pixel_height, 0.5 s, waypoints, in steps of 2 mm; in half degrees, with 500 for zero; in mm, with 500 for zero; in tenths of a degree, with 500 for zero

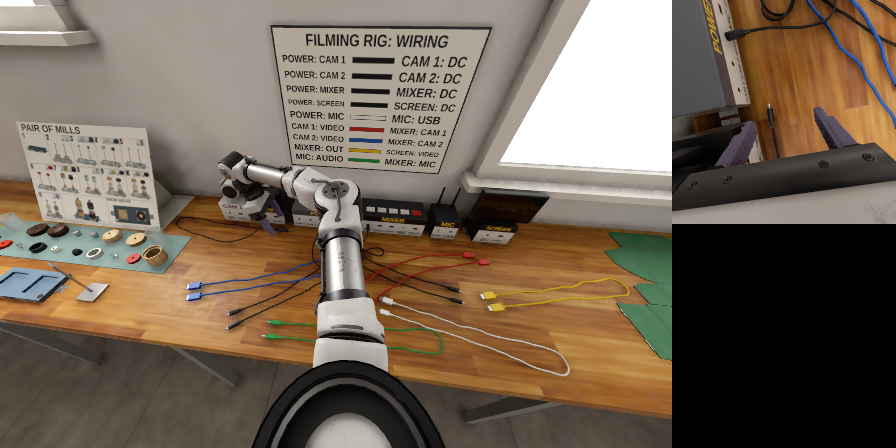R -207 533 555, 35 94 -3, -11 1 -99, 80. Base. Camera 1461, 0 70 72, 100 0 0

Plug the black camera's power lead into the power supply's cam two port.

R278233434500501500500 B500500500
